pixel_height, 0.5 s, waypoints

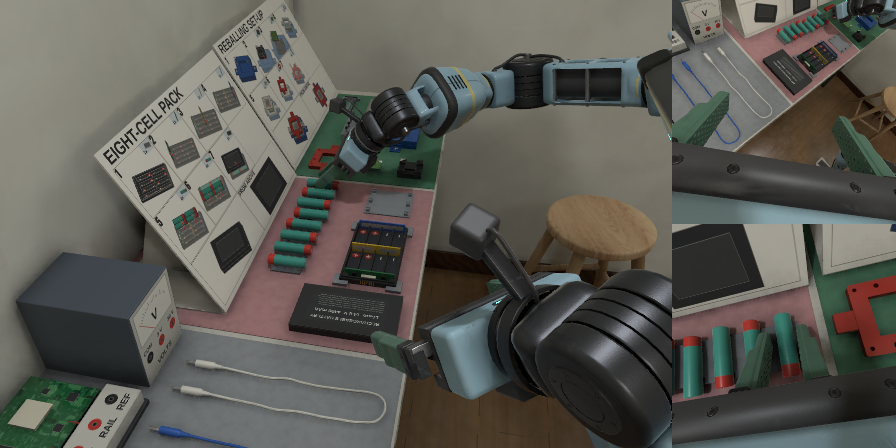R -37 607 1010, -65 74 15, 22 -1 98, 27. L 87 362 365, -30 59 75, 90 -9 43, 110. Base. Camera 634, -1 58 81, 100 2 0

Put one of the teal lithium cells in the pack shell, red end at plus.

R322178027500501500473 B500500500
